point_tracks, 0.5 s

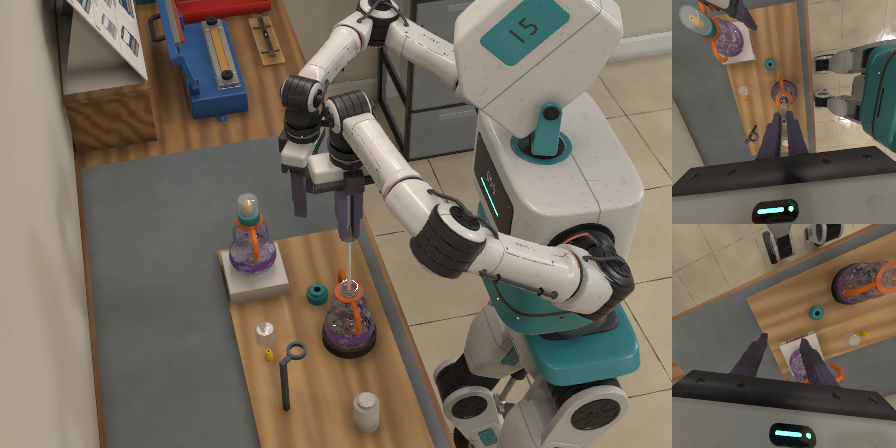R -59 -49 1972, 1 72 70, -29 67 -68, 60. L 22 10 1741, 1 72 70, 97 -18 17, 11. Camera 1533, -1 -72 -70
0: (303.0, 151.8, 1.888)
1: (311.4, 185.1, 2.000)
2: (299.0, 211.6, 1.945)
10: (347.7, 177.1, 1.657)
11: (356.3, 226.9, 1.744)
12: (339.2, 230.1, 1.738)

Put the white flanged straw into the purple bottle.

10: (347.6, 225.8, 1.735)
11: (353.1, 271.7, 1.820)
12: (342.5, 273.7, 1.817)
